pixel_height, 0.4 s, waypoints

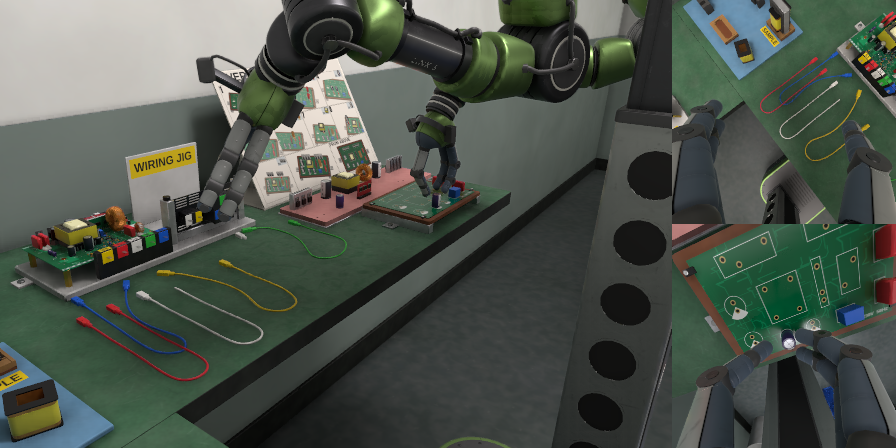R 204 345 1087, 5 100 5, 79 -7 61, 25, tips 0 -21 145, 12 20 146, -12 20 147. L -135 203 629, -48 87 -14, -18 6 98, 126, tips 0 75 145, 12 -74 147, -12 -74 147. Base. Camera 418, 1 37 93, 100 -1 0

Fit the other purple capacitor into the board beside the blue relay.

R354178080495474504499t500500500i500500500m500500500 L218186214 B500500500
